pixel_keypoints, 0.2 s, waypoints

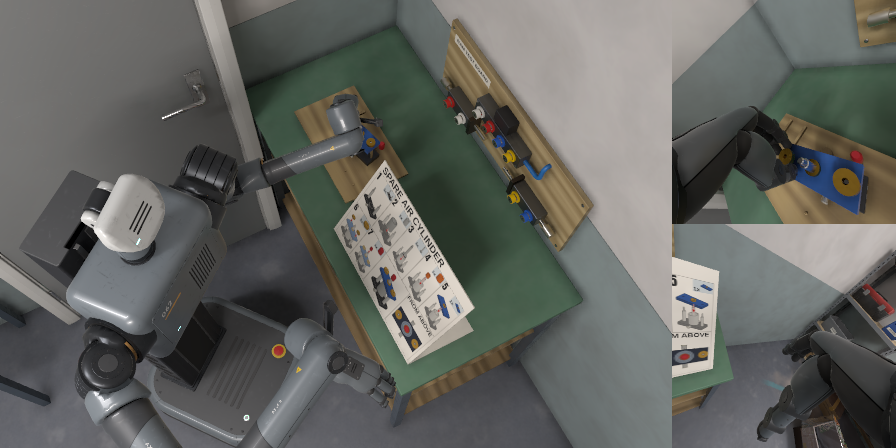R 58 319 1442, 4 40 91, 91 36 -20, 96, tips 17 -13 122, 29 106 124, 6 107 125, -18 107 121. L 41 -282 1912, 4 41 91, 1 91 -41, 24, tips 17 -27 123, 25 -67 124, 6 -68 124, -13 -40 60. Camera 1745, -4 -40 -91

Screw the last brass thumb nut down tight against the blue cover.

R526707500 L514311500515355502513340499t501488498i500505499m500505499r500500505
